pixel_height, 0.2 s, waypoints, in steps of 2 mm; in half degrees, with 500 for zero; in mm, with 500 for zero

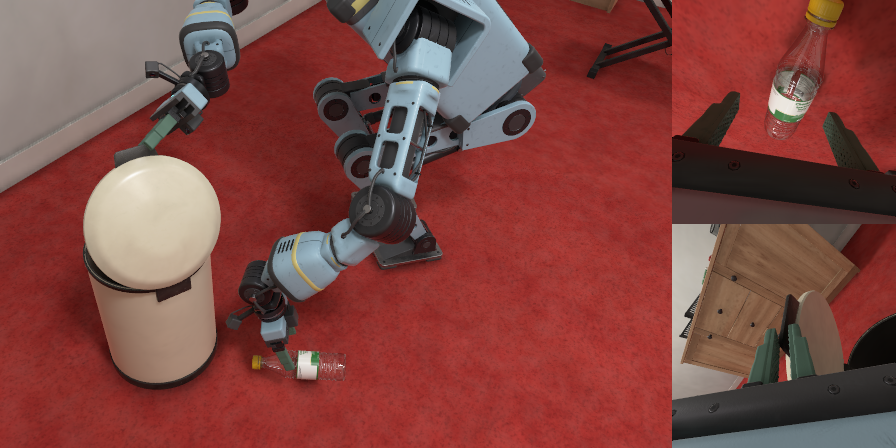R -274 656 879, -39 19 -90, -59 70 40, 12. L -2 1134 801, 34 94 -7, -2 8 100, 90. Camera 1246, 6 68 73, 100 -9 0

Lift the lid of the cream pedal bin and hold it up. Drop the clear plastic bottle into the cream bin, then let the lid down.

R148143295499499499497 L289346051500500501497
